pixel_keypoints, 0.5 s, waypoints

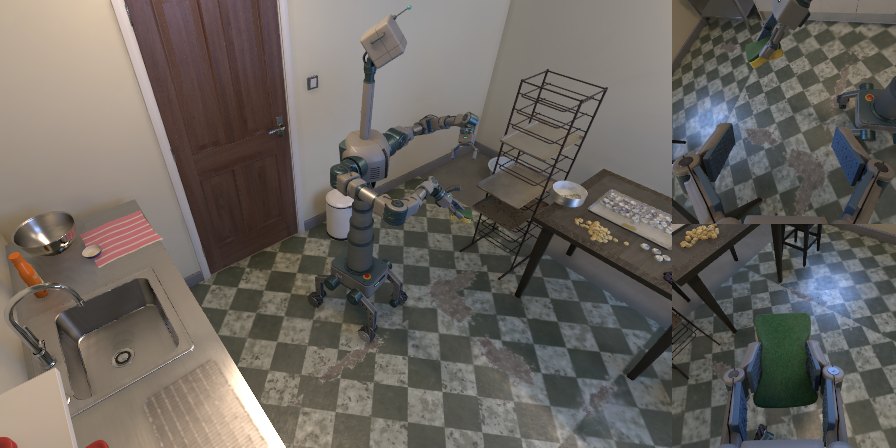R 607 -55 1931, 76 61 22, -30 63 -72, 45. L 660 -336 2053, -21 97 -12, -81 -10 57, 96. Base. Camera 2256, 0 -75 -66

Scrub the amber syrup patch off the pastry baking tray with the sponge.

R605459500623477497622487503 L629370500614402500636402500 B582464568
